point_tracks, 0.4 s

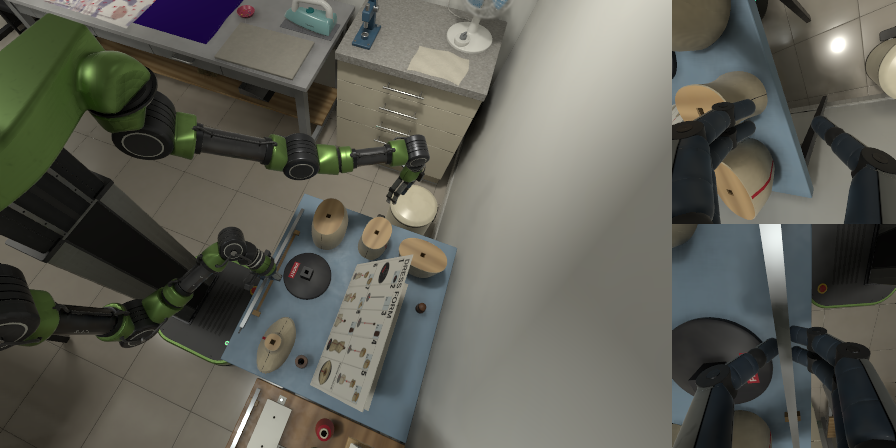R -226 174 1125, -2 43 90, -93 -34 14, 6, tips 0 -11 144, 12 11 146, -12 12 147. L 223 -103 1205, -27 64 72, 67 -41 62, 55, tips 0 36 145, 12 -36 146, -12 -36 146. Base. Camera 1921, 1 -42 -91
0: (260.7, 263.6, 1.016)
1: (270.8, 276.4, 1.123)
2: (263.8, 273.6, 1.126)
3: (0.000, -0.011, 0.144)
4: (0.012, 0.011, 0.146)
5: (-0.012, 0.012, 0.147)
10: (411.8, 168.8, 1.119)
11: (403.0, 190.5, 1.228)
12: (391.4, 198.1, 1.182)
13: (0.000, 0.036, 0.145)
14: (0.012, -0.036, 0.146)
15: (-0.012, -0.036, 0.146)
base: (0.000, 0.000, 0.000)

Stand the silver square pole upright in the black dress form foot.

0: (261.5, 262.1, 1.016)
1: (270.5, 272.9, 1.126)
2: (265.2, 270.5, 1.129)
3: (0.000, 0.010, 0.133)
4: (0.012, -0.006, 0.138)
5: (-0.012, -0.007, 0.138)
10: (411.8, 168.8, 1.119)
11: (402.9, 190.5, 1.228)
12: (391.3, 198.1, 1.181)
13: (0.000, 0.037, 0.145)
